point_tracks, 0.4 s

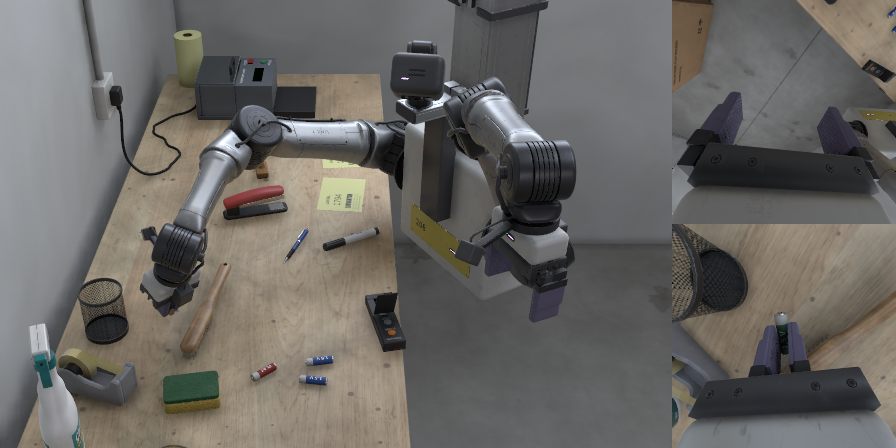R -320 149 1647, -27 61 74, 71 -40 58, 13. L 240 81 1137, 0 83 55, -40 -51 76, 94. Camera 1106, 0 -83 -56
0: (173.0, 265.4, 1.557)
1: (157.6, 306.1, 1.637)
2: (172.0, 298.2, 1.656)
10: (531.2, 207.7, 1.070)
11: (495.9, 261.8, 1.180)
12: (545.6, 311.1, 1.093)

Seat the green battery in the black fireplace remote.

0: (204.3, 269.4, 1.507)
1: (183.7, 318.0, 1.571)
2: (188.3, 311.2, 1.587)
10: (531.2, 207.7, 1.071)
11: (495.9, 261.7, 1.180)
12: (545.6, 311.0, 1.094)
